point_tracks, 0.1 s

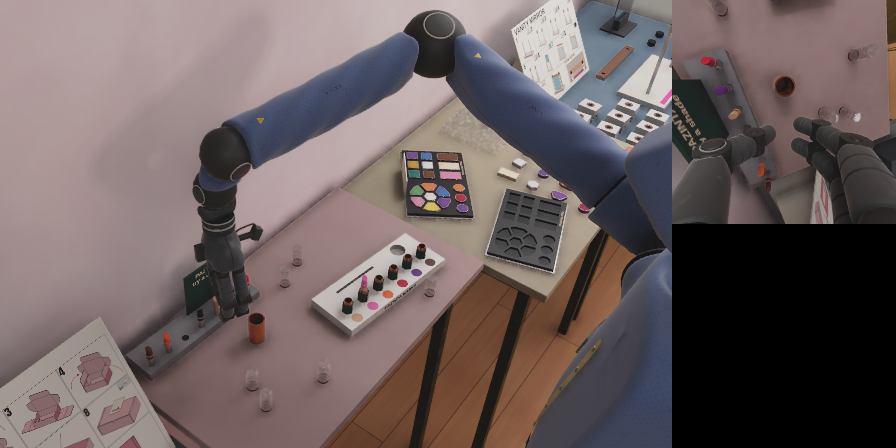R -213 156 1444, 0 84 55, 50 48 -73, 20, tips 0 -22 177, 15 21 178, -15 21 178. Camera 1211, 4 -75 -66
0: (220.8, 252.8, 1.378)
1: (221.8, 297.1, 1.459)
2: (229.8, 308.6, 1.429)
3: (0.000, -0.022, 0.177)
4: (0.015, 0.021, 0.178)
5: (-0.015, 0.021, 0.178)

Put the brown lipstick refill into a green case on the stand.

0: (194.3, 259.7, 1.361)
1: (195.3, 304.0, 1.441)
2: (200.7, 316.6, 1.410)
4: (0.015, 0.022, 0.178)
